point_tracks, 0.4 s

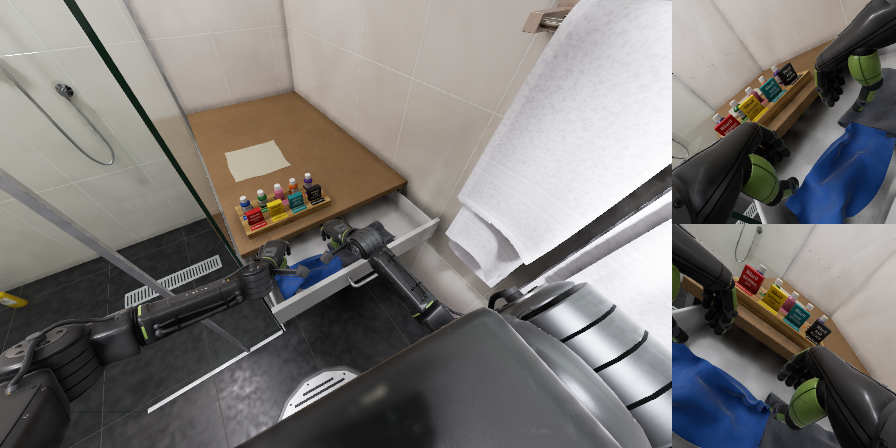R -22 64 759, -17 48 86, -50 -79 34, 30, tips 15 24 124, 21 70 126, 4 69 125, -12 70 122, -27 72 109. L -159 115 716, 6 43 90, 8 90 -43, 30, tips 15 -24 124, 21 -69 125, 4 -69 125, -13 -70 122, -28 -72 109. Base. Head -25 50. Camera 1439, 0 -64 -77
0: (334.3, 225.2, 0.656)
1: (332.1, 248.1, 0.750)
2: (324.8, 235.9, 0.767)
3: (0.015, 0.024, 0.124)
4: (0.021, 0.070, 0.126)
5: (0.004, 0.069, 0.125)
6: (-0.012, 0.070, 0.122)
7: (-0.027, 0.072, 0.109)
10: (273.6, 246.4, 0.608)
11: (285.1, 266.6, 0.705)
12: (285.4, 251.4, 0.727)
13: (0.015, -0.024, 0.124)
14: (0.021, -0.069, 0.125)
15: (0.004, -0.069, 0.125)
16: (-0.013, -0.070, 0.122)
17: (-0.028, -0.072, 0.109)
base: (0.000, 0.000, 0.000)
head: (-0.437, 0.872)

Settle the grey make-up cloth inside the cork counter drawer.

0: (330.7, 226.9, 0.693)
1: (331.9, 251.8, 0.779)
2: (323.9, 240.2, 0.803)
3: (0.015, 0.022, 0.124)
4: (0.021, 0.071, 0.126)
5: (0.004, 0.071, 0.125)
6: (-0.012, 0.071, 0.122)
7: (-0.027, 0.074, 0.109)
10: (273.8, 248.2, 0.643)
11: (283.8, 271.2, 0.731)
12: (284.1, 256.1, 0.759)
13: (0.015, -0.022, 0.124)
14: (0.021, -0.071, 0.125)
15: (0.004, -0.071, 0.125)
16: (-0.013, -0.071, 0.122)
17: (-0.028, -0.074, 0.109)
head: (-0.440, 0.872)
